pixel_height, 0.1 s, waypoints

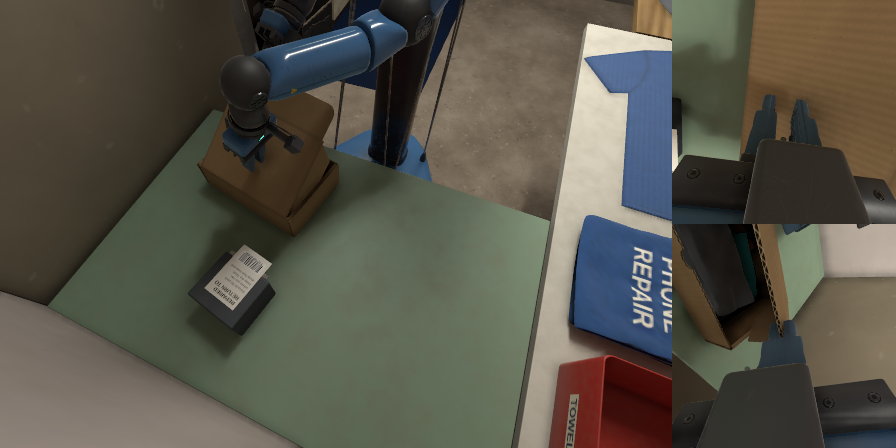R -177 491 624, -47 55 -69, -31 -83 -46, 2. L -187 551 447, -21 97 15, 57 0 82, 18. Base. Camera 702, -2 88 47, 100 2 0

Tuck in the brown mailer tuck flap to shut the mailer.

R261078207491500506498 L252159150500500500500 B500500500
